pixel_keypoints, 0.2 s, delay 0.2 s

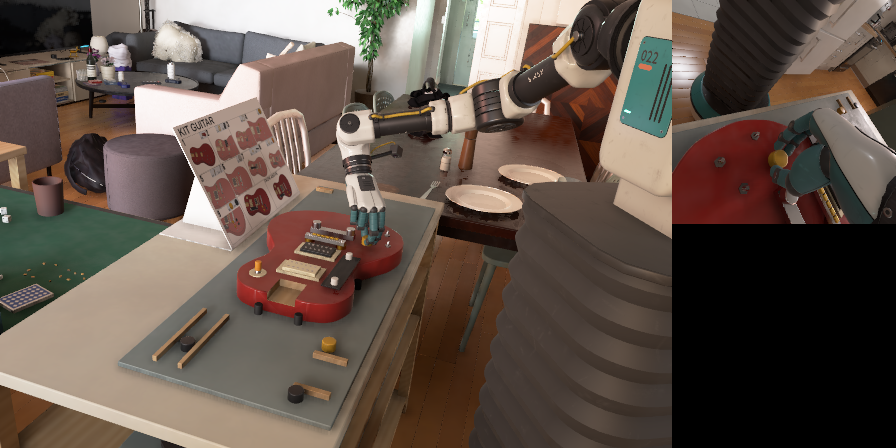R 72 27 1292, -9 91 40, 33 41 -85, 19, tips 15 29 124, 24 63 126, 6 64 125, -10 42 60, -22 41 54. Base. Camera 604, 9 -91 -40

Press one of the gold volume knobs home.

R537439499527509502534521497t500496500i500503500m500503500r500500501l500500501 B500500500
